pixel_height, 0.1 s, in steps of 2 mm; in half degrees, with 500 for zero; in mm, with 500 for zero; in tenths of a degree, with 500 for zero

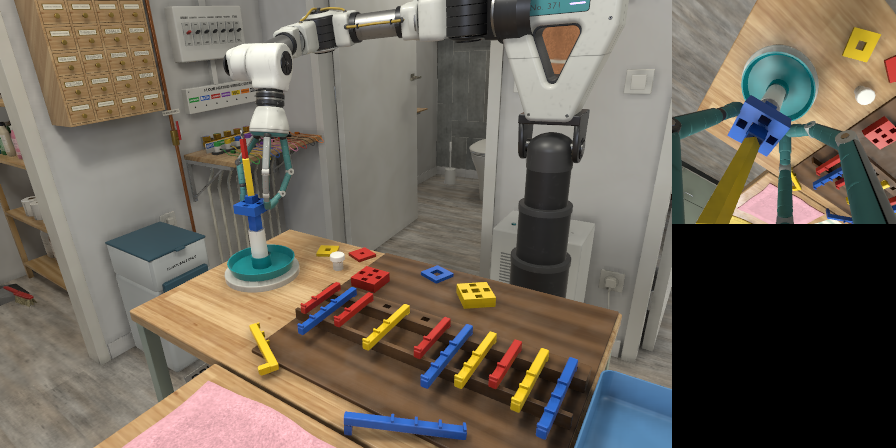R -172 321 934, -12 96 -23, 88 0 -47, 35, tips 0 -61 199, 3 4 199, -3 4 199. Base. Camera 1339, -3 38 93, 100 7 0

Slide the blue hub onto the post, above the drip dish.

R268216494500500500515t500531497i469480480m532480481 B500500500
